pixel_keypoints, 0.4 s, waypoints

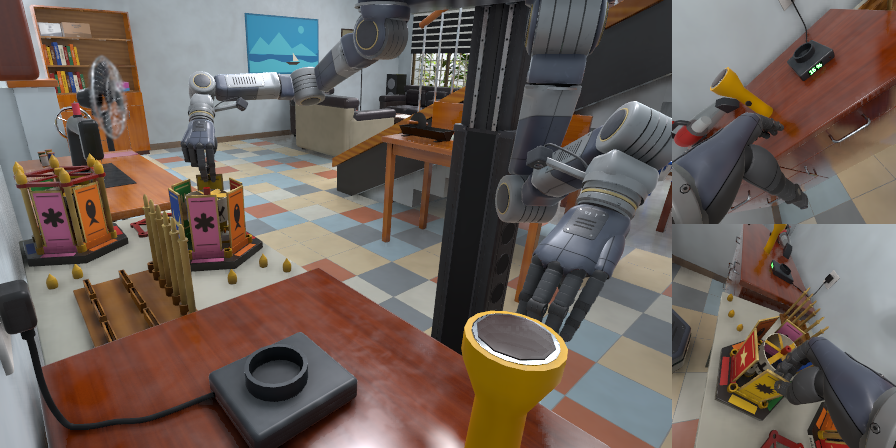R -317 -121 1022, 0 95 31, 15 31 -94, 0, tips 15 39 124, 24 53 126, 6 54 125, -10 42 56, -22 42 51. L 264 110 508, -1 93 37, 78 -23 59, 96, tips 15 12 123, 21 -106 124, 4 -106 125, -13 -107 122, -28 -104 102. Base. Camera 1181, 1 -93 -37

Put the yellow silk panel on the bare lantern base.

R369359502374430502374432502t500504499i499497499m500499499r499499500l500500500 L730497500729607500685656500 B500500500
